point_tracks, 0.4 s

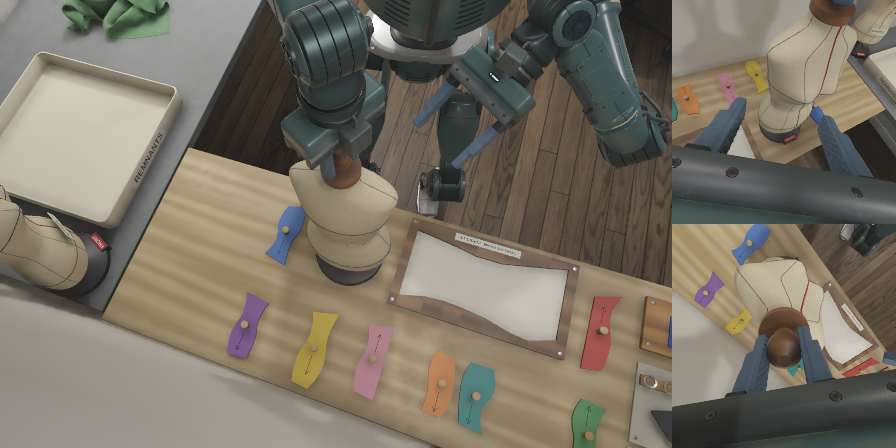R 4 -85 577, 6 34 94, 75 -64 18, 30. L 152 -123 643, -63 65 43, -58 -76 31, 76. Base. Camera 940, -6 -34 -94
0: (331.8, 103.1, 0.465)
1: (324.0, 169.9, 0.573)
2: (352.6, 146.5, 0.582)
10: (505.1, 72.4, 0.592)
11: (418.9, 116.0, 0.658)
12: (461.8, 161.9, 0.628)
base: (0.000, 0.000, 0.000)

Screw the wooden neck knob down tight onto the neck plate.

0: (329.8, 103.8, 0.465)
1: (324.3, 176.9, 0.570)
2: (350.0, 139.7, 0.585)
10: (504.7, 72.1, 0.592)
11: (418.6, 115.8, 0.658)
12: (461.5, 161.7, 0.628)
